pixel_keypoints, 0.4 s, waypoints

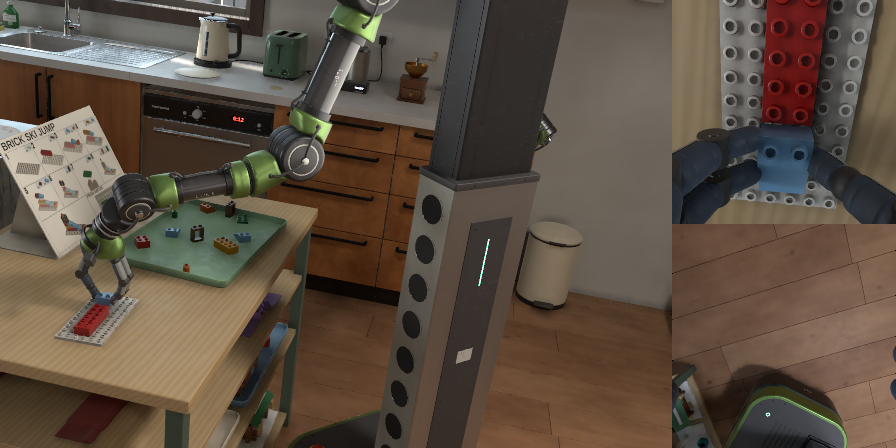R 522 -101 2305, -9 89 44, 92 25 -32, 126, tips 0 -75 146, 12 74 147, -12 74 147. L -483 145 1541, -7 92 39, -99 -13 11, 25, tips 0 22 145, 12 -21 146, -12 -20 146. Base. Camera 814, 12 -92 -38

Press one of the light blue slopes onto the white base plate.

L267533501263608501277612502t500479491i500518493m500520492 B500500500
